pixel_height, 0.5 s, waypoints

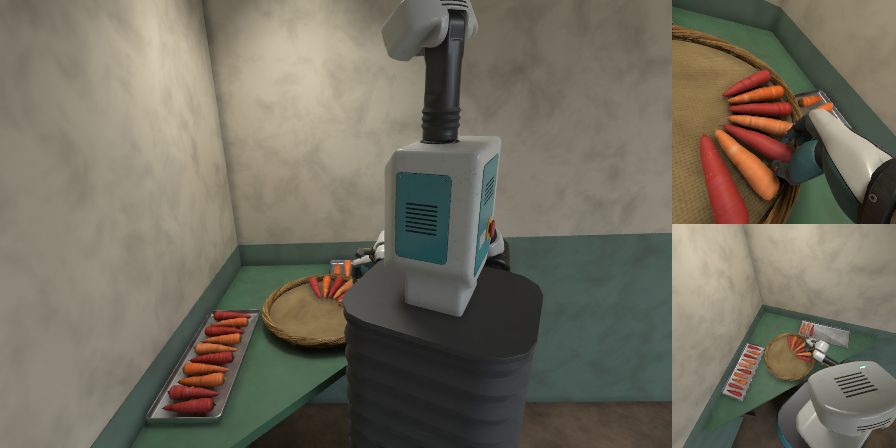R 55 659 1160, -12 99 -8, -57 0 82, 15, tips 15 26 124, 15 67 125, 7 45 62, -10 43 56, -22 42 51. Base. Camera 717, -2 34 94, 100 5 0

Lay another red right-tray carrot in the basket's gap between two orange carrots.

R359286058500500500505t500497500i500503500m500499502r500500502l500500501
